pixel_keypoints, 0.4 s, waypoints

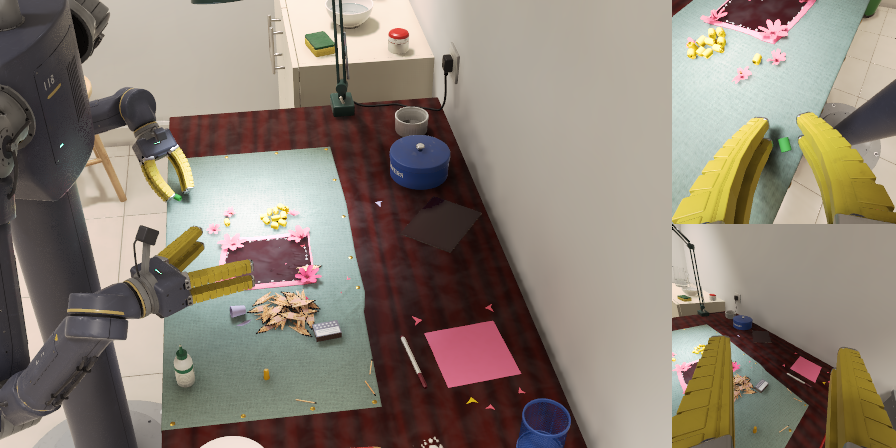R -177 48 1460, 73 -37 57, 68 37 -63, 110. L -379 -74 2166, 46 89 -1, -78 40 -49, 32. Camera 1324, -1 -78 -63

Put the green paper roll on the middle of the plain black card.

R329588500 L322391502336462503351452501
